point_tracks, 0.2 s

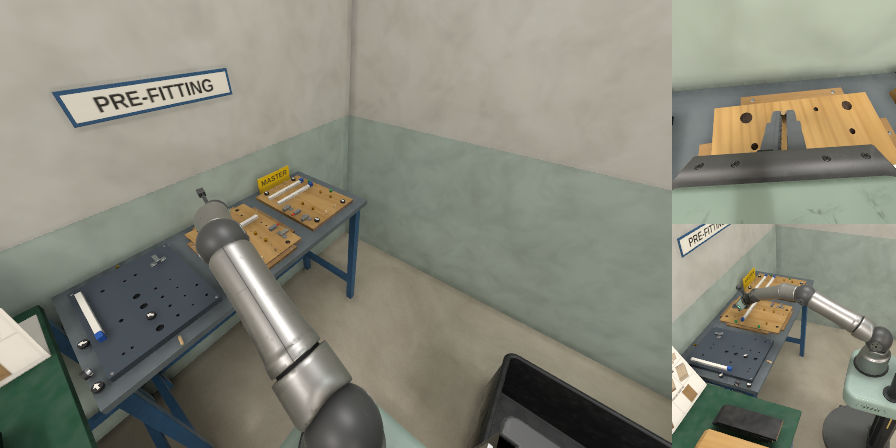R -499 -23 1021, -48 8 87, 71 -55 44, 6. Base. Camera 675, 0 -77 -63
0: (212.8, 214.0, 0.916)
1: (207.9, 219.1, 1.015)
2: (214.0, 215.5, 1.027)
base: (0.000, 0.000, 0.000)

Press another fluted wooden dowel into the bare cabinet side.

0: (214.2, 214.2, 0.939)
1: (207.6, 217.7, 1.034)
2: (212.6, 215.7, 1.045)
